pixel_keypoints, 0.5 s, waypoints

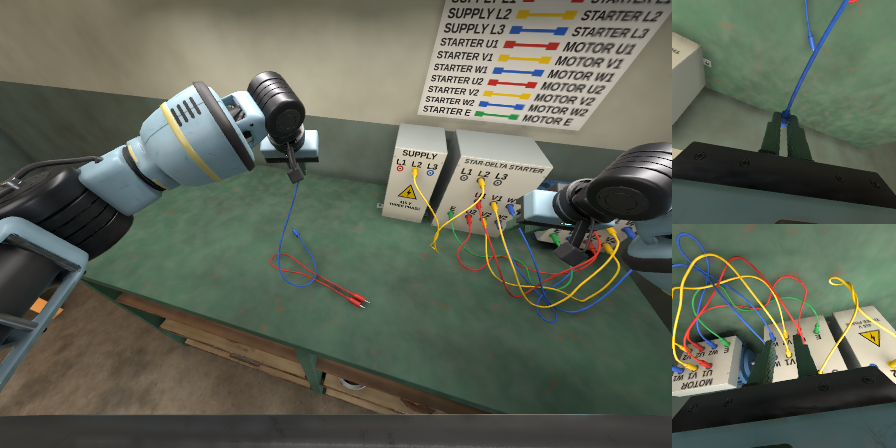R 389 5 469, 11 26 96, -97 -16 15, 26. L -91 -134 555, 1 25 97, -100 1 1, 10. Base. Head 0 46. Camera 1347, 0 -70 -72

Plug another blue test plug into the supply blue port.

R735473500 L452374501459418500467418501 B490455440
